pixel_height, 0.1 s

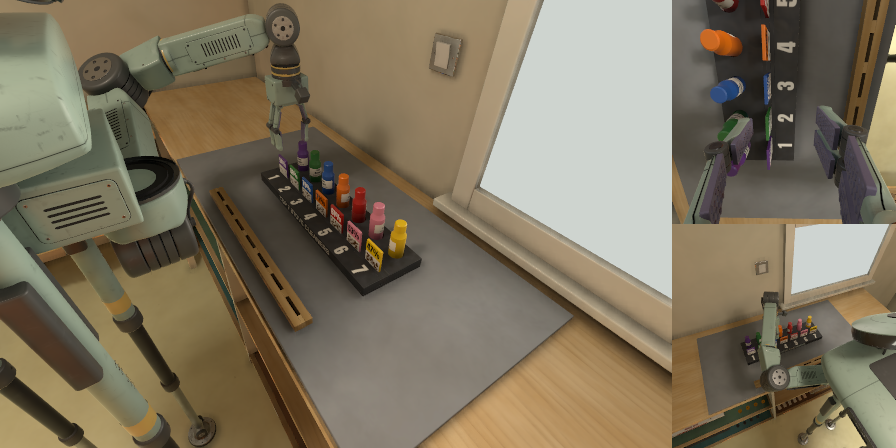R -104 377 789, 1 100 1, -84 1 -54, 64. Base. Camera 606, 1 64 77, 100 -2 0

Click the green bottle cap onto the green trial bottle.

R288138229499500500500
